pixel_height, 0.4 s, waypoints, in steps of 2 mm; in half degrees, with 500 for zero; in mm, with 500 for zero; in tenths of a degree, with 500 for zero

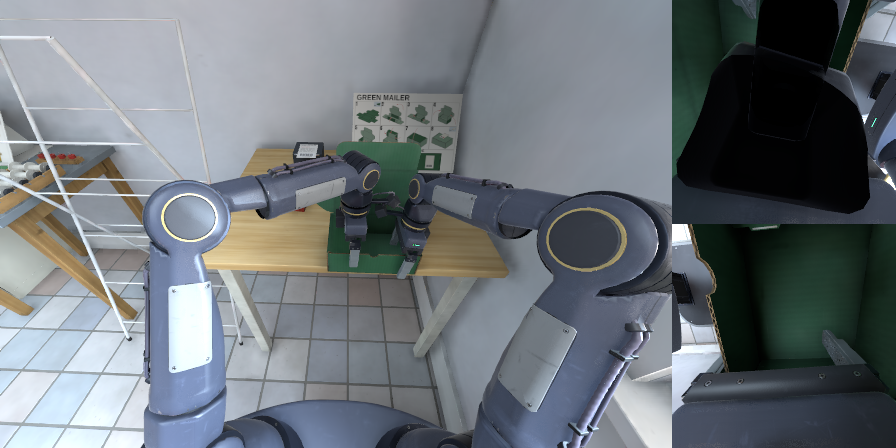R 170 528 429, -14 99 -3, 2 4 100, 109. L 43 486 436, -1 100 1, 0 1 -100, 110. Base. Camera 1345, 0 69 73, 100 0 0

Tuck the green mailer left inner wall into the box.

R396262400491500500501 L351245428499500500500 B500500500
